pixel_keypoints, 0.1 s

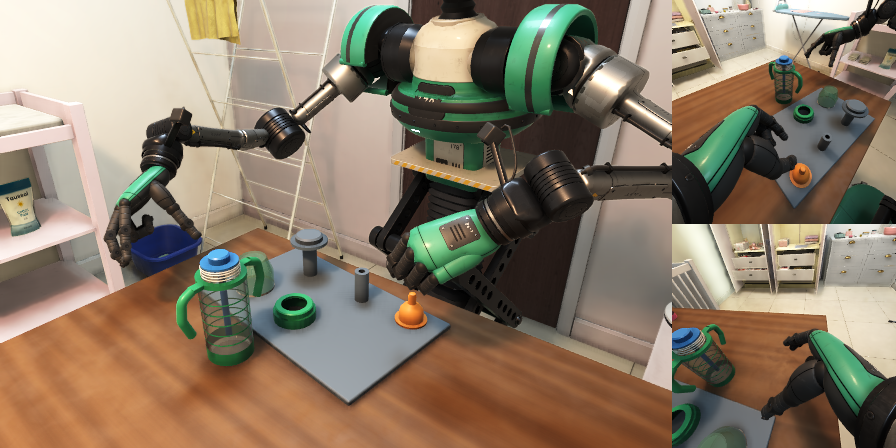R -280 32 761, 45 89 -10, -72 29 -63, 96, tips 15 -12 123, 23 106 124, 6 106 125, -10 40 67, -21 39 59. L 104 62 664, -22 51 83, 92 -17 34, 15, tips 15 -25 124, 16 -68 125, 6 -44 74, -10 -41 66, -21 -39 60. Base. Camera 461, -1 -91 -42

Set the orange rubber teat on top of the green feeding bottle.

R295431500t500500500i500500500m500500500r500500500l500500500 L616521539595577534571586533t500500500i500500500m500501500r500500499l501500500 B500500500
